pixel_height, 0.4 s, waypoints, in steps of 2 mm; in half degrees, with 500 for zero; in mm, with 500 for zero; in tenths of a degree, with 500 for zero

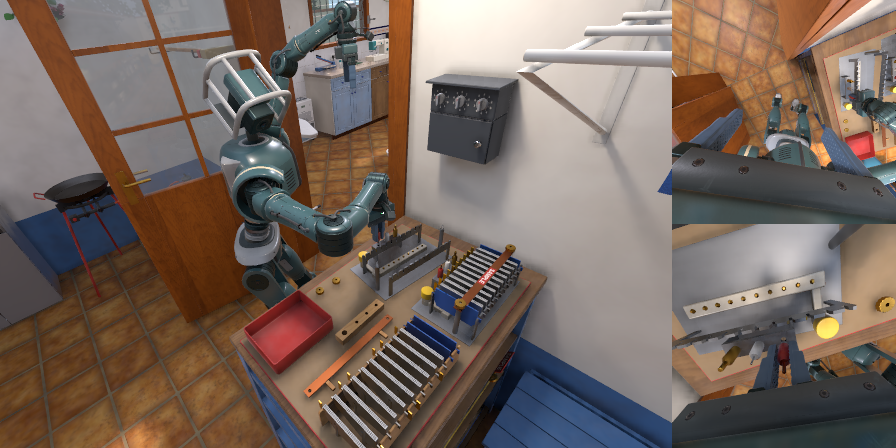R 86 673 877, 0 100 0, -82 -1 -57, 15. L 29 235 1233, 0 100 0, 14 0 -99, 110. Base. Camera 1683, -5 57 82, 100 9 0

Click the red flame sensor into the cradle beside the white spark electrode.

R377239498499501499485 L349080724 B500500500
